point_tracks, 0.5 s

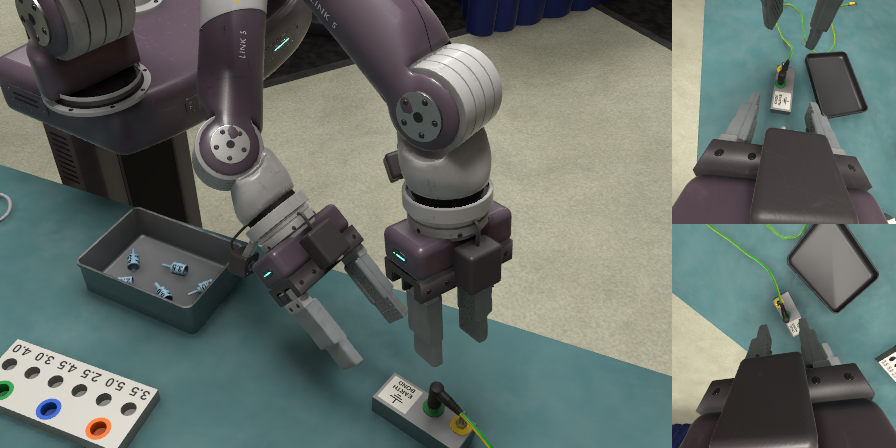R 101 98 628, 11 84 53, -84 36 -40, 40. L 33 106 700, 62 78 4, -63 52 -58, 64. Camera 638, 0 -74 -67
0: (446.9, 219.4, 0.564)
1: (476.0, 320.1, 0.640)
2: (422.9, 348.7, 0.616)
10: (292.3, 235.2, 0.696)
11: (341.9, 357.9, 0.676)
12: (393.4, 305.2, 0.724)

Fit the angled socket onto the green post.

0: (446.2, 218.1, 0.564)
1: (475.2, 319.1, 0.640)
2: (422.0, 347.5, 0.616)
10: (291.4, 236.4, 0.695)
11: (341.2, 359.2, 0.675)
12: (392.8, 306.3, 0.724)
